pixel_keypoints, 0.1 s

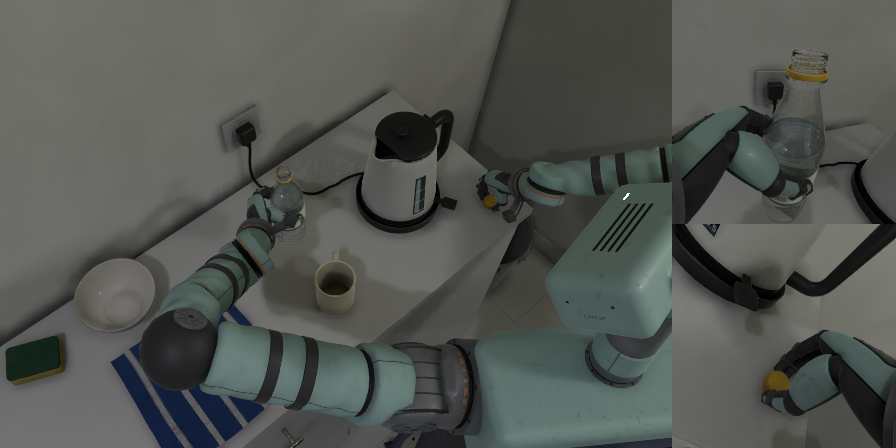R 330 -49 1369, 0 51 86, -53 -73 44, 23, tips 13 21 104, 18 56 105, 4 57 105. L -91 -34 1176, 59 -9 80, 64 66 -40, 51, tips 12 -8 105, 17 -72 105, 3 -71 105. Camera 1163, 0 -52 -86

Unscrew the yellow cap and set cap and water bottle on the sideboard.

R664415500656471502647458497t502520494i499489497m500491497 L400502518454505522434476515t502473495i500518498m501509499
